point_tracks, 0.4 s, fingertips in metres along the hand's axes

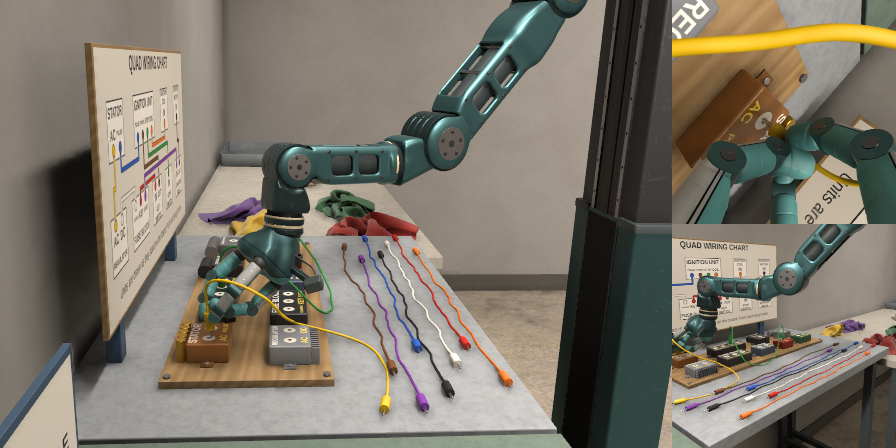R -171 132 935, -63 74 -24, -60 -66 -46, 10, tips 0 14 134, 9 5 148, -13 8 152. Base. Camera 1310, 3 -97 -24
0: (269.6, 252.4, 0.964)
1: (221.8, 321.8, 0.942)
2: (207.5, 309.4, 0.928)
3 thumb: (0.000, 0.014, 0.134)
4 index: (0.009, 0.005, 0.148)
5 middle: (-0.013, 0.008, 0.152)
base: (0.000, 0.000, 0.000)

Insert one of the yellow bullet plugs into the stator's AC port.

0: (269.9, 257.9, 0.966)
1: (220.3, 325.4, 0.942)
2: (210.7, 317.3, 0.933)
3 thumb: (0.000, 0.014, 0.133)
4 index: (-0.009, -0.005, 0.133)
5 middle: (0.005, -0.003, 0.140)
